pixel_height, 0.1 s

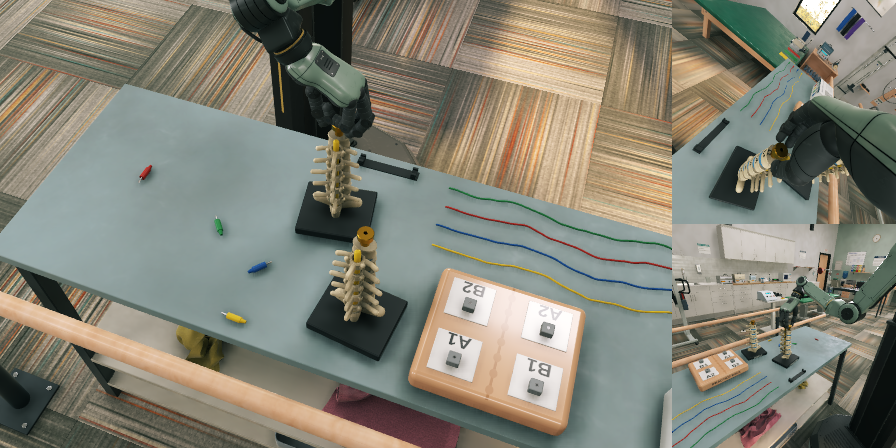R 9 833 835, 0 100 0, 94 0 -33, 32, tips 19 30 148, 31 81 150, 8 82 149, -13 49 79. Base. Camera 1097, 0 81 59, 100 -1 0

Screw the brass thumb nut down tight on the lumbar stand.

R338121265501494500499t500500500i500500500m500499500r500500499 B500500500
